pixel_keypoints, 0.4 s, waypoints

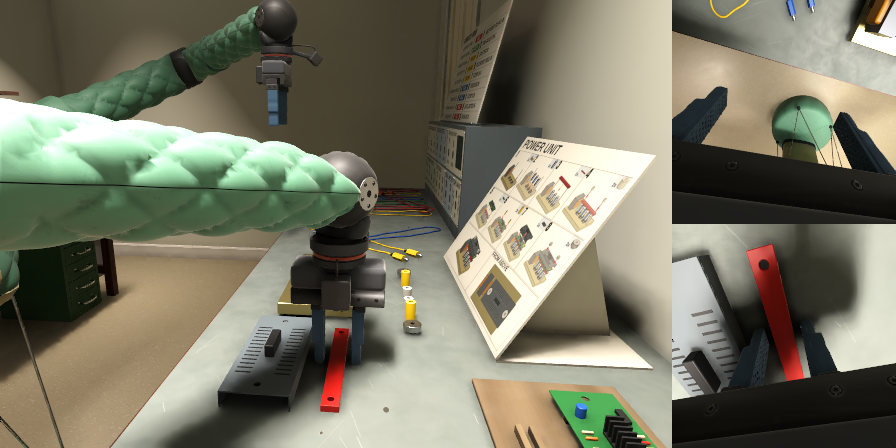R 3 162 565, -1 97 24, 100 3 -8, 34. L -129 -234 999, -1 97 25, -4 25 -97, 110. Camera 1107, 1 -97 -24

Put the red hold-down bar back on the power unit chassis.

R502555499493688497509690502 L441259500
